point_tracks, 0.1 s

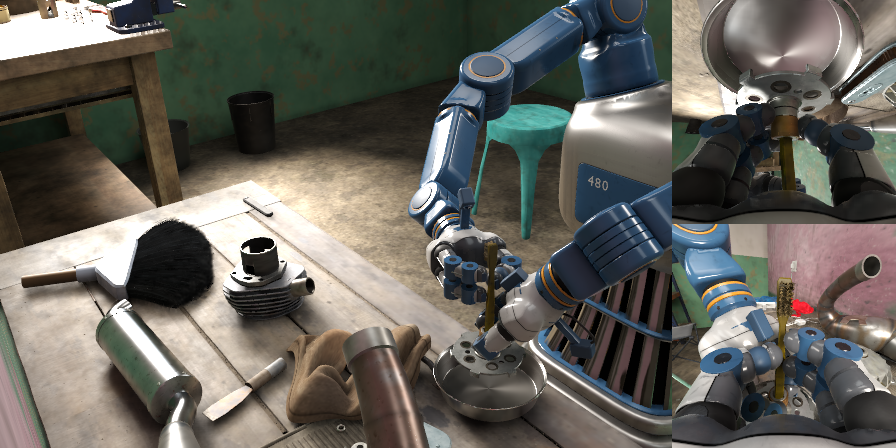R 191 72 881, 14 43 -89, -99 14 -9, 0, tips 0 -13 108, 15 9 113, -15 10 112. L 205 143 902, -48 56 68, -55 42 -73, 16, tips 0 23 115, 15 -17 117, -15 -15 117. Camera 649, -8 -89 -44
0: (455.6, 237.4, 0.988)
1: (491.1, 278.3, 0.882)
2: (476.0, 280.5, 0.880)
3: (0.000, -0.013, 0.108)
4: (0.015, 0.009, 0.113)
5: (-0.015, 0.010, 0.112)
10: (554.3, 286.8, 0.820)
11: (485.4, 339.4, 0.889)
12: (496.0, 324.7, 0.915)
13: (0.000, 0.023, 0.115)
14: (0.015, -0.017, 0.117)
15: (-0.015, -0.015, 0.117)

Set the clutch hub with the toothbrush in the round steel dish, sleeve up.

0: (456.1, 241.3, 0.989)
1: (491.7, 282.5, 0.883)
2: (476.3, 284.8, 0.881)
3: (0.000, -0.007, 0.104)
4: (0.015, 0.005, 0.108)
5: (-0.015, 0.005, 0.108)
10: (555.7, 290.6, 0.821)
11: (488.9, 339.8, 0.895)
12: (495.1, 331.3, 0.910)
13: (0.000, 0.012, 0.109)
14: (0.010, -0.005, 0.110)
15: (-0.011, -0.009, 0.113)
